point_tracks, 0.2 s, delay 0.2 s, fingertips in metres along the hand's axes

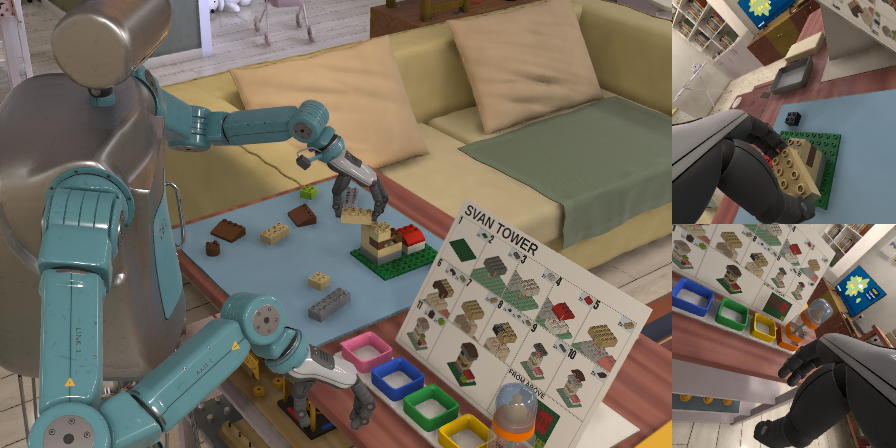R -9 282 1317, -1 87 50, 100 -4 7, 57, tips 15 10 124, 21 83 125, 4 83 125. L 45 -24 1892, -1 87 50, -100 -6 8, 58, tips 15 -9 124, 21 -82 125, 4 -82 125. Base. Camera 1852, 1 -87 -50
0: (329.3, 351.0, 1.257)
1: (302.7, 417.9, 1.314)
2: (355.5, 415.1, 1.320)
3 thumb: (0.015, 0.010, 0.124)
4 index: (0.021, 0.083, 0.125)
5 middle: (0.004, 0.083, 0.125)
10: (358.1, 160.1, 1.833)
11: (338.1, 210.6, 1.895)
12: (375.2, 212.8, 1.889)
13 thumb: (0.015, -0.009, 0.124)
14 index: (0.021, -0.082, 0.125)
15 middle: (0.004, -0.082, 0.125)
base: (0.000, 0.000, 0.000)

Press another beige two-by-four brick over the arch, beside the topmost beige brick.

0: (329.2, 351.1, 1.257)
1: (302.6, 418.0, 1.314)
2: (355.5, 415.2, 1.320)
10: (370.4, 158.6, 1.839)
11: (354.6, 207.1, 1.909)
12: (382.3, 213.3, 1.887)
13 thumb: (0.016, -0.032, 0.121)
14 index: (0.021, -0.066, 0.123)
15 middle: (0.004, -0.073, 0.124)
